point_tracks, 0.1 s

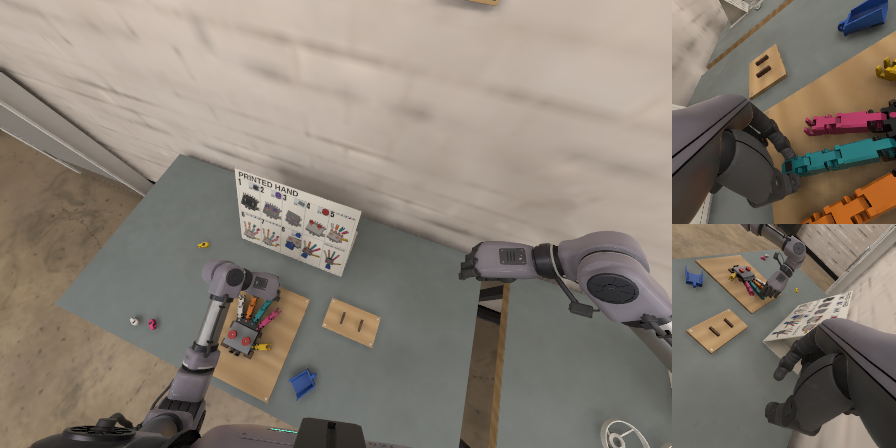R 328 124 539, 0 39 92, -98 -19 8, 13, tips 15 27 124, 22 66 125, 5 44 74, -11 40 66, -27 38 59. L -222 248 781, 1 41 91, -97 -20 10, 5, tips 15 -32 124, 22 -59 125, 5 -46 63, -12 -43 56, -28 -41 50. Base. Camera 843, 0 -39 -92
0: (506.7, 263.5, 0.429)
1: (478.4, 276.1, 0.538)
2: (464.3, 273.3, 0.540)
3: (0.015, 0.027, 0.124)
4: (0.022, 0.066, 0.125)
5: (0.005, 0.044, 0.074)
6: (-0.011, 0.040, 0.066)
7: (-0.027, 0.038, 0.059)
10: (260.7, 289.3, 0.672)
11: (268.0, 293.2, 0.783)
12: (274.8, 294.8, 0.780)
13: (0.015, -0.032, 0.124)
14: (0.022, -0.059, 0.125)
15: (0.005, -0.046, 0.063)
16: (-0.012, -0.043, 0.056)
17: (-0.028, -0.041, 0.050)
base: (0.000, 0.000, 0.000)

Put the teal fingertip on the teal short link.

0: (506.8, 263.5, 0.429)
1: (478.7, 276.2, 0.538)
2: (464.4, 273.3, 0.540)
7: (-0.027, 0.037, 0.059)
10: (260.9, 289.4, 0.672)
11: (268.0, 293.2, 0.783)
12: (275.0, 294.9, 0.780)
13: (0.015, -0.031, 0.124)
14: (0.022, -0.060, 0.125)
